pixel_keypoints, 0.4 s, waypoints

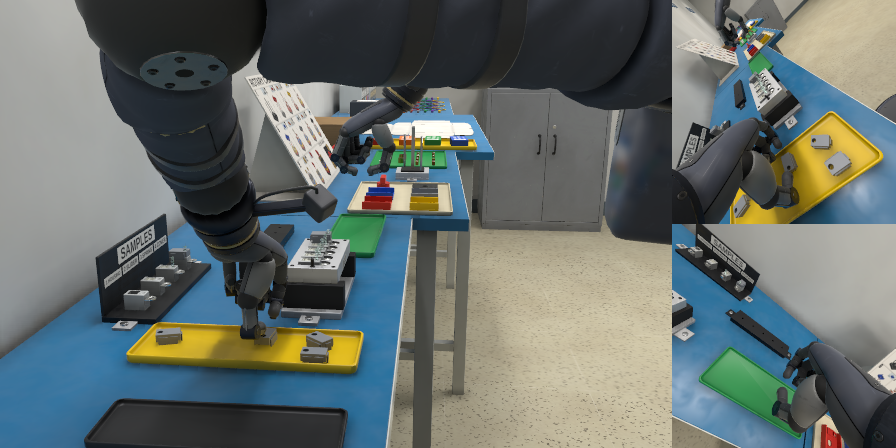R 46 -80 1168, 1 97 25, -99 -3 13, 6, tips 17 32 107, 18 62 108, 7 43 74, -10 40 66, -22 39 59. L -79 119 772, 1 97 25, -21 24 -95, 23, tips 16 -20 106, 16 -73 108, 6 -43 74, -10 -40 66, -21 -39 59. Base. Camera 331, -1 -97 -26

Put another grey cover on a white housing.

R526323500531429500519429500t500500500i500500500m500500500r500500500l501500499 L425508501423674498435649504t500501501i500500500m500499499r500500500l500500500 B500500500
